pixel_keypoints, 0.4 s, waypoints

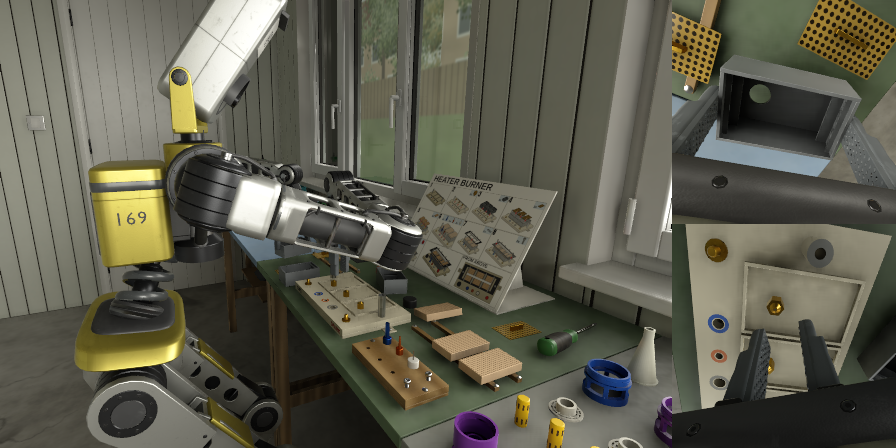R 9 109 957, 0 97 23, 68 -17 71, 26. L -133 57 1196, 1 97 23, -79 15 -59, 96. Base. Camera 398, -1 -97 -23

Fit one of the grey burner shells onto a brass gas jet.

R547495440542575436549565447 L465453442462521427470507460 B500500500
